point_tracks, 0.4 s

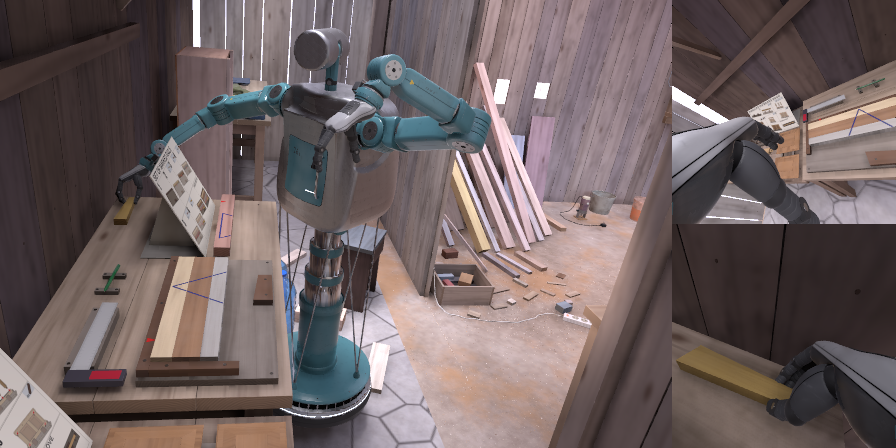R -753 -84 1900, 5 100 -9, -99 4 -14, 20, tips 16 29 124, 21 64 125, 4 65 125. L 3 -139 1154, -9 91 41, 76 -20 62, 96, tips 15 12 123, 21 -106 124, 4 -106 125. Base. Camera 788, 9 -91 -41
0: (128.6, 167.7, 1.910)
1: (134.9, 199.8, 1.903)
2: (123.4, 200.2, 1.897)
3: (0.016, 0.029, 0.124)
4: (0.021, 0.064, 0.125)
5: (0.004, 0.065, 0.125)
10: (341.4, 106.3, 1.105)
11: (355.3, 157.0, 1.190)
12: (315.9, 163.7, 1.118)
13: (0.015, 0.012, 0.123)
14: (0.021, -0.106, 0.124)
15: (0.004, -0.106, 0.125)
base: (0.000, 0.000, 0.000)

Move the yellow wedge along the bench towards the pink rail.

0: (128.4, 164.5, 1.906)
1: (132.5, 196.8, 1.897)
2: (125.3, 197.0, 1.894)
3: (0.018, 0.059, 0.112)
4: (0.020, 0.045, 0.118)
5: (0.004, 0.053, 0.121)
10: (341.3, 106.2, 1.105)
11: (355.1, 156.9, 1.190)
12: (315.7, 163.7, 1.118)
